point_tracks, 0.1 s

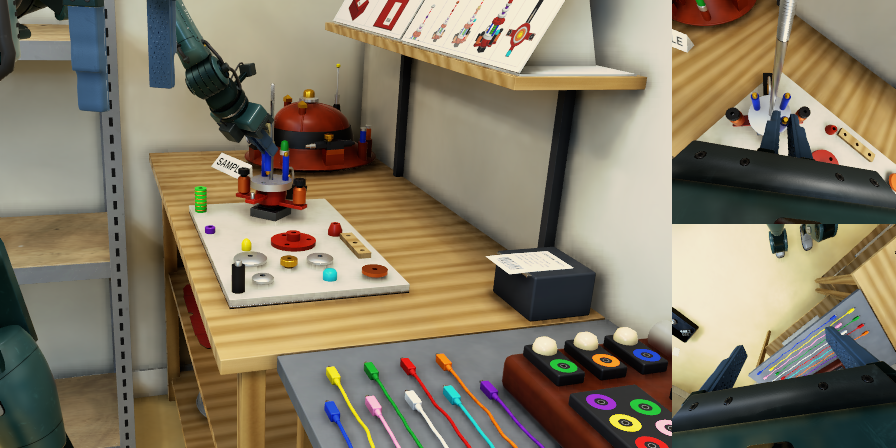R -163 -112 611, -4 95 32, 20 -31 93, 110. L -134 -148 1502, 44 52 73, 74 25 -63, 12. Base. Camera 1273, 4 -95 -32
0: (122.9, -80.2, 0.572)
1: (89.1, 94.5, 0.550)
2: (163.1, 71.8, 0.671)
10: (233.4, 108.2, 1.414)
11: (272.2, 148.4, 1.492)
12: (261.0, 145.4, 1.512)
base: (0.000, 0.000, 0.000)

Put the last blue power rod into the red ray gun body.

0: (123.0, -80.4, 0.572)
1: (89.2, 94.1, 0.550)
2: (163.2, 71.6, 0.671)
10: (229.4, 109.4, 1.423)
11: (267.3, 149.1, 1.502)
12: (257.7, 146.5, 1.519)
